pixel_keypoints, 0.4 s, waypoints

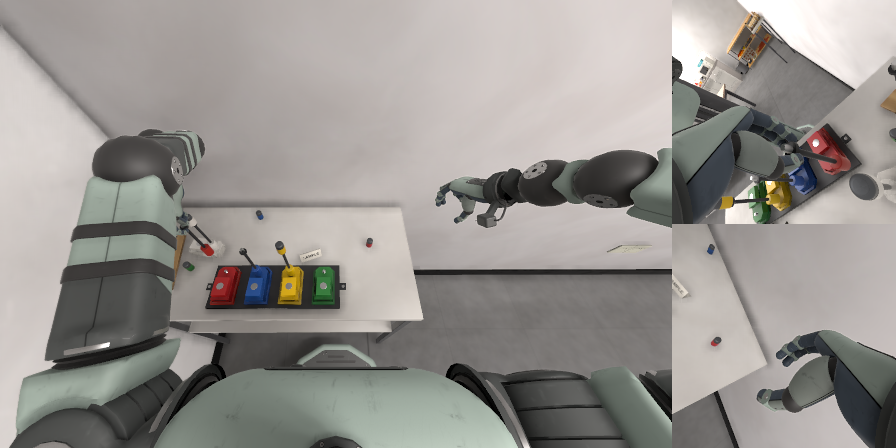R 270 -33 533, 0 56 83, -42 -76 50, 43, tips 13 11 104, 20 67 106, 6 67 105, -8 34 55. L -404 5 592, 0 56 83, -10 -83 56, 13, tips 13 -27 104, 20 -52 105, 5 -52 105, -8 -36 47. Base. Head 0 56. Camera 1556, 0 -56 -83

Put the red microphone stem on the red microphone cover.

R639422503623495499603462505t500500500i500500500m500500500r500500500 L329483492357520487359528501t501489497i499506498m500505498r500500500
